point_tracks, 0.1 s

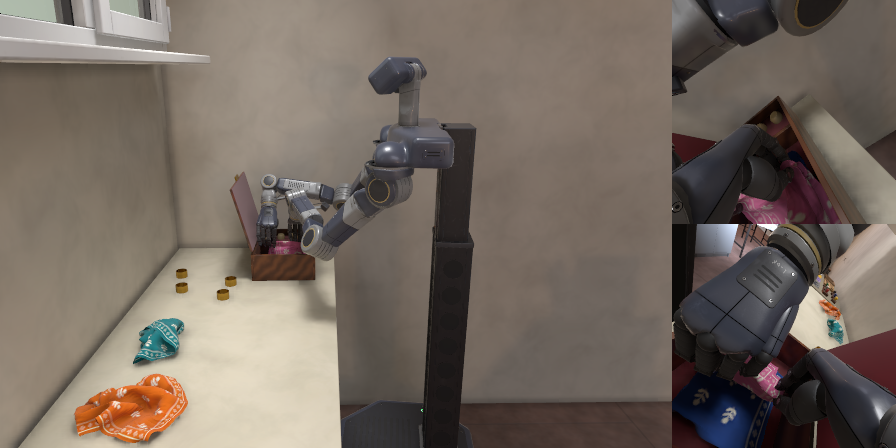R -242 75 1964, 0 96 28, 2 28 -96, 0, tips 16 38 124, 21 51 126, 4 45 125, -12 47 122, -27 81 110. L -127 74 1969, 0 96 30, 2 30 -96, 0, tips 17 -42 122, 20 -56 124, 4 -48 126, -12 -47 121, -28 -49 109. Base. Camera 1542, 0 -96 -29
0: (270.6, 212.3, 1.930)
1: (271.8, 241.9, 1.973)
2: (271.3, 243.6, 1.954)
3: (0.016, 0.038, 0.124)
4: (0.021, 0.051, 0.126)
5: (0.004, 0.045, 0.125)
6: (-0.012, 0.047, 0.122)
7: (-0.027, 0.081, 0.110)
10: (301.4, 212.2, 1.934)
11: (301.8, 243.3, 1.959)
12: (302.0, 241.5, 1.979)
13: (0.017, -0.042, 0.122)
14: (0.020, -0.056, 0.124)
15: (0.004, -0.048, 0.126)
16: (-0.012, -0.047, 0.121)
17: (-0.028, -0.049, 0.109)
base: (0.000, 0.000, 0.000)

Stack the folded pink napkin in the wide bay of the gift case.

0: (271.0, 216.0, 1.951)
1: (272.2, 245.2, 1.995)
2: (271.8, 246.9, 1.976)
3: (0.021, 0.074, 0.104)
4: (0.018, 0.027, 0.114)
5: (0.006, 0.036, 0.118)
10: (301.6, 215.7, 1.954)
11: (302.0, 246.3, 1.981)
12: (302.2, 244.6, 2.000)
13: (0.020, -0.071, 0.105)
14: (0.020, -0.040, 0.116)
15: (0.005, -0.036, 0.119)
16: (-0.012, -0.048, 0.122)
17: (-0.028, -0.050, 0.109)
